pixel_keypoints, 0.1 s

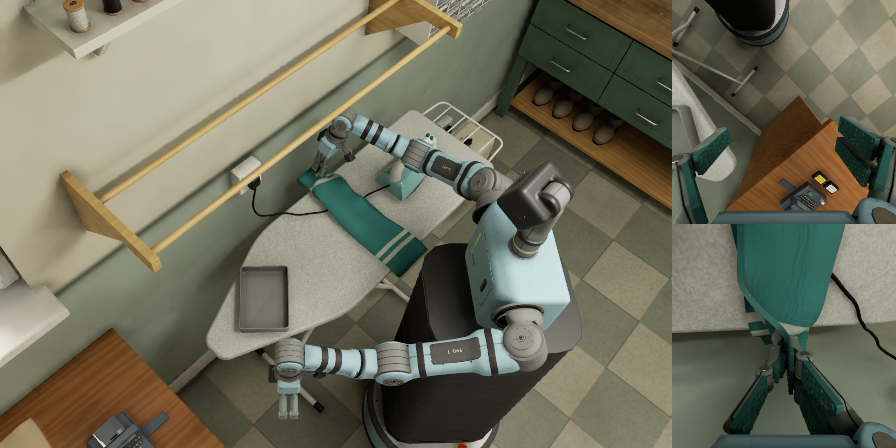R -49 -179 2046, -32 56 77, -62 48 -62, 6. L -118 411 1589, -7 54 84, 4 84 -54, 120. Camera 2571, 7 -54 -84

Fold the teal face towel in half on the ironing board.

R494381511484411512477418509 L452721500
